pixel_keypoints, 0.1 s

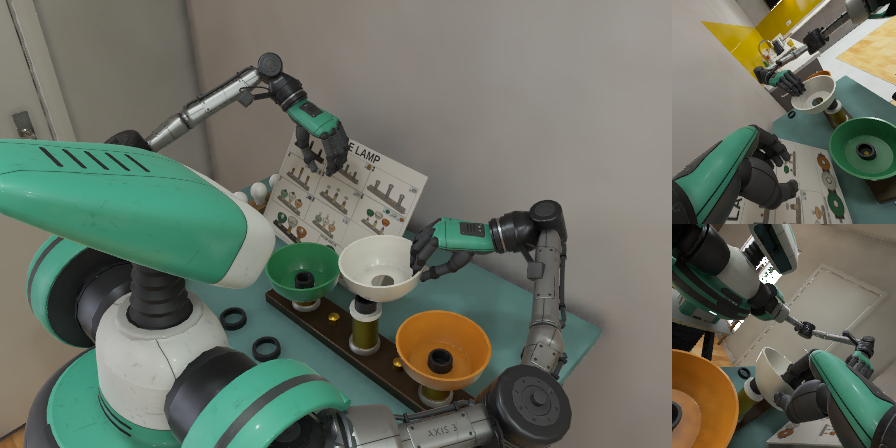R 149 86 954, -50 64 58, -85 -47 -22, 0, tips 17 42 123, 22 54 125, 5 51 125, -13 55 121, -27 63 109. L -29 -116 1132, 14 86 50, -80 -19 56, 27, tips 15 -25 125, 21 -68 125, 4 -67 125, -13 -68 122, -27 -71 109. Base. Camera 823, -1 -82 -57

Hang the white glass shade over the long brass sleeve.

R616507502577578497567571496t502535480i498475487m501487492r501497499l500499500 L476331500477412498493417501t500500500i500499500m500500500r500499500l500500500 B500500500
